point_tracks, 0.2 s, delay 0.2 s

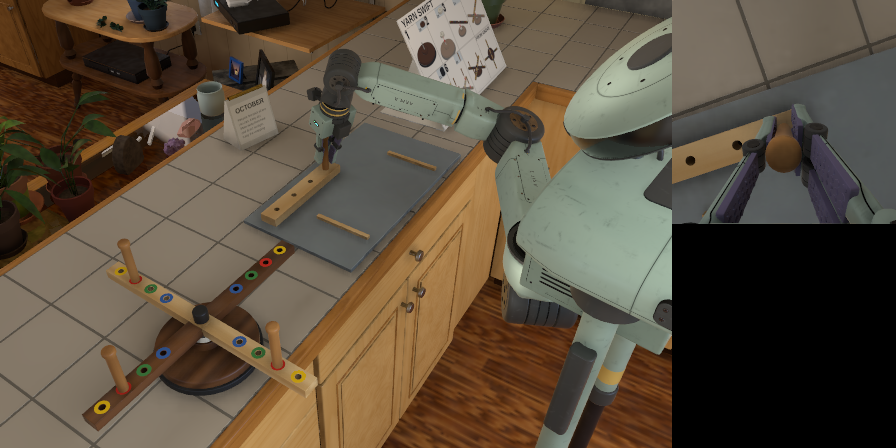R -27 -160 1435, -16 56 81, 81 -40 44, 15. Base. Camera 869, -3 -76 -64
0: (331.4, 116.1, 1.338)
1: (316.8, 155.6, 1.427)
2: (329.2, 150.3, 1.443)
base: (0.000, 0.000, 0.000)

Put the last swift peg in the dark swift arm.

0: (331.4, 113.2, 1.333)
1: (319.3, 151.9, 1.426)
2: (326.5, 148.8, 1.435)
